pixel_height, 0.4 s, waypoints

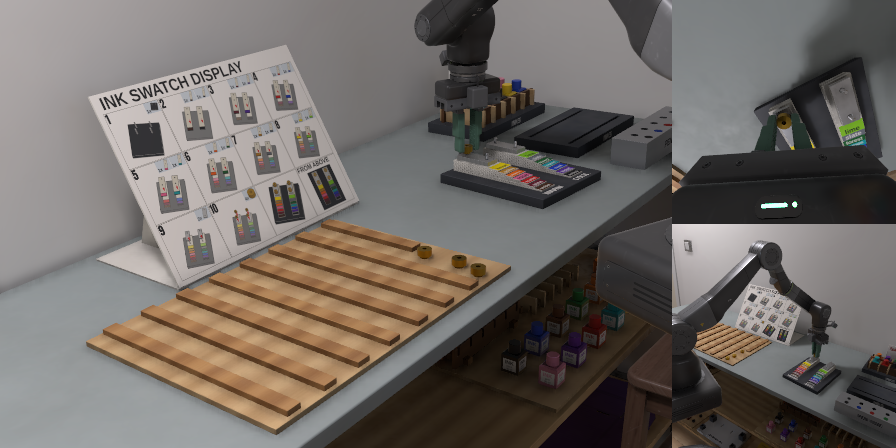R 219 499 1609, 0 100 0, 92 0 39, 20. Base. Camera 566, -2 37 93, 100 4 0

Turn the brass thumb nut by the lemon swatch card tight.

R466143066500597500480 B500500500
